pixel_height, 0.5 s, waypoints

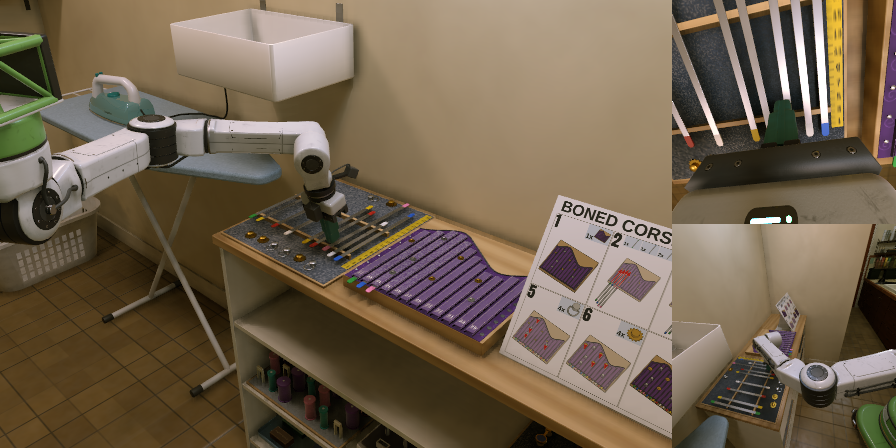R -29 711 1241, 16 97 18, 73 0 -68, 0. Base. Camera 752, -1 48 88, 100 3 0

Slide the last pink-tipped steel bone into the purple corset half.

R316237061500503500514 B500500500
